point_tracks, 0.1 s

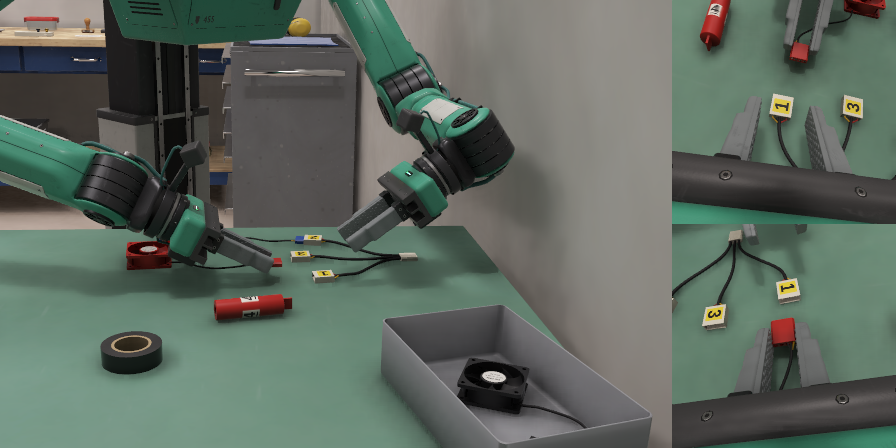R -97 46 1073, 86 42 29, 17 30 -94, 20. L 22 15 1079, -81 59 -3, -24 -28 93, 39. Base. Camera 394, 2 -95 -30
0: (176.9, 218.8, 1.038)
1: (259.4, 252.9, 1.092)
2: (262.1, 263.2, 1.054)
10: (425.4, 181.0, 1.083)
11: (346.2, 228.0, 1.106)
12: (357.7, 241.3, 1.052)
base: (0.000, 0.000, 0.000)

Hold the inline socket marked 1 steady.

0: (176.9, 219.0, 1.038)
1: (260.1, 255.6, 1.082)
2: (261.5, 260.7, 1.063)
10: (421.0, 187.3, 1.083)
11: (341.9, 233.9, 1.107)
12: (352.9, 247.6, 1.053)
